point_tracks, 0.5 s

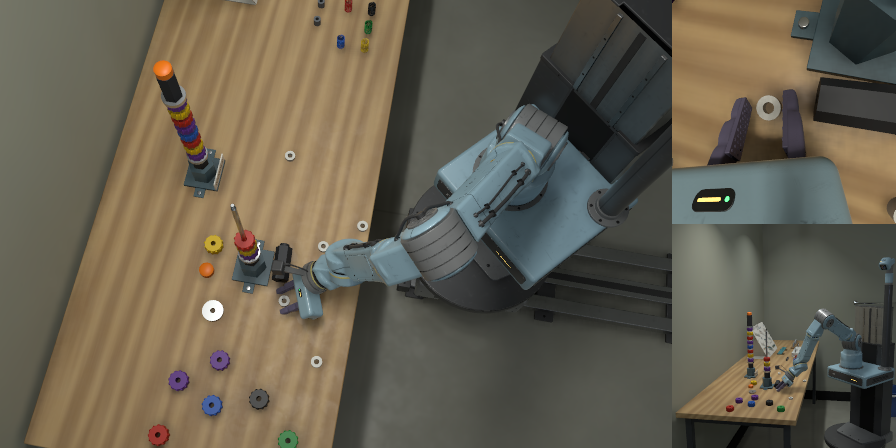R -115 149 1525, -72 37 58, -20 -92 34, 34. Base. Camera 2211, 1 -34 -94
0: (321.5, 273.4, 1.455)
1: (284.2, 303.7, 1.516)
2: (279.8, 279.9, 1.534)
base: (0.000, 0.000, 0.000)

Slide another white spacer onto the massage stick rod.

0: (321.6, 273.8, 1.455)
1: (283.3, 299.0, 1.519)
2: (280.8, 284.8, 1.530)
